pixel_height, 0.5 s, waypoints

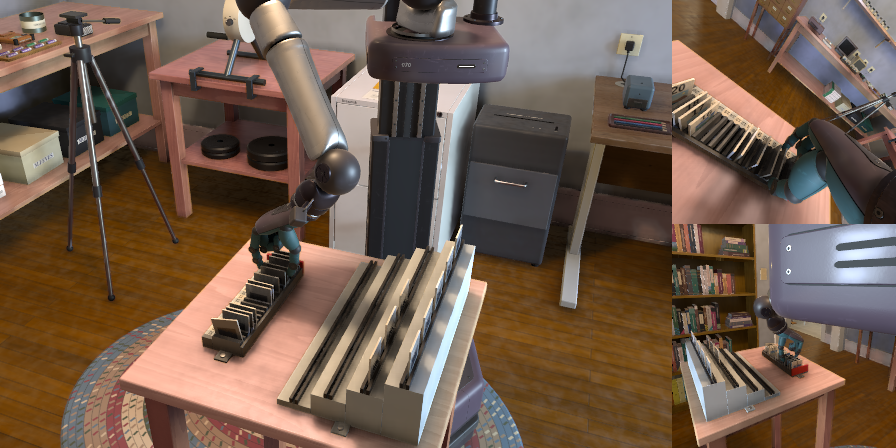R -101 668 975, 0 100 0, -94 0 35, 29, tips 15 16 124, 15 76 126, 6 45 63, -10 43 56, -22 42 51. Base. Camera 720, 1 51 86, 100 -2 0

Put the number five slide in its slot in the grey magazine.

R283252091500485500506t500496500i499505500m500499502r500499502l500499501 B500500500
